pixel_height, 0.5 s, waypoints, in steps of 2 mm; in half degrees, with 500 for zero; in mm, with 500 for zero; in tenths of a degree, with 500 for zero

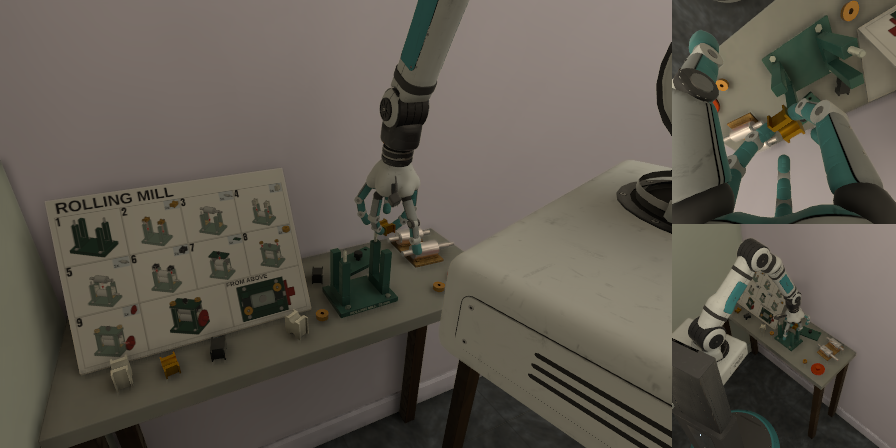R 109 386 746, -5 99 12, -49 -13 86, 123, tips 0 -102 141, 20 -6 147, 25 35 147, -37 51 146, -17 -5 147. Base. Camera 1364, 0 46 89, 100 0 0

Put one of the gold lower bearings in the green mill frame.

R381235474492511498499t500500500i489502495m500500500r499500501l511501494 B500500500
